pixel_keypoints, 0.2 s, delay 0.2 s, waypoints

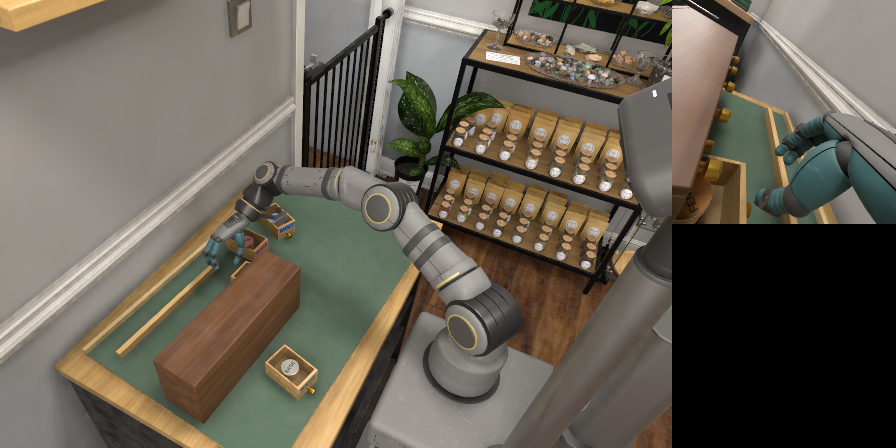R -250 87 1113, -13 91 39, -82 12 -56, 38, tips 12 14 104, 18 64 106, 4 64 105. Base. Camera 939, 7 -73 -68

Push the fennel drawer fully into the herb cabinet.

R395488509410562492383567495t500500500i500500500m500500500 B500500500
